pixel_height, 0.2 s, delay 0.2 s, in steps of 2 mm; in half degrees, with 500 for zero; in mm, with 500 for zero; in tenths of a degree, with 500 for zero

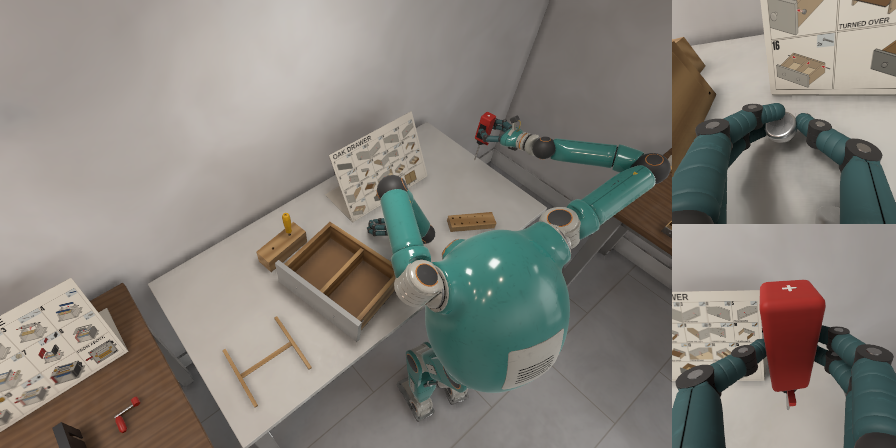R 536 1068 1231, -59 29 75, 78 -3 62, 34, tips 0 -21 142, 12 30 148, -12 30 148. L 126 1366 1021, -75 42 52, 64 26 72, 17, tips 0 19 145, 12 -7 142, -12 -22 147. Base. Camera 1403, -1 80 60, 100 2 0

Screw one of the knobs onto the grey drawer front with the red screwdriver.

R485128168500500500485t500539475i500460483m500460484 L372224015500500500485t500487495i500500500m500520493 B500500500
